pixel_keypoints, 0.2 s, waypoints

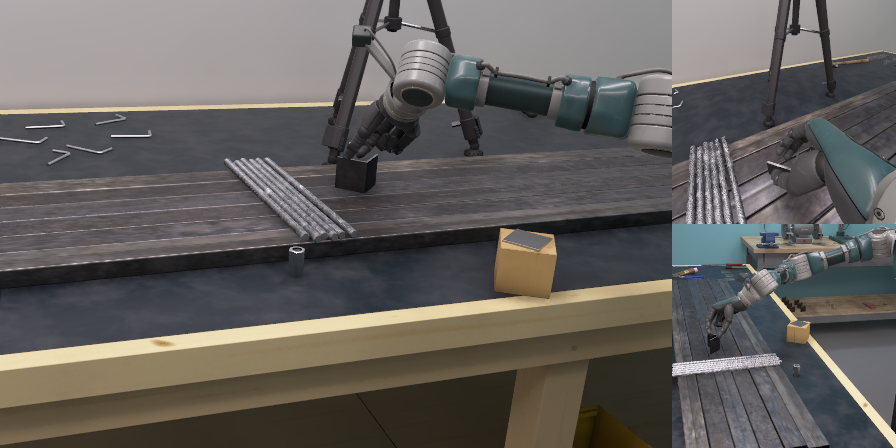R 29 -114 1425, -59 65 48, 38 -31 87, 20, tips 15 29 125, 24 64 125, 6 65 125, -10 40 66, -21 39 60. Camera 1353, 7 -93 -36

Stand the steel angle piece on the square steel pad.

R560327509507413509517404509t500500500i500501500m500500500r500500500l500501500
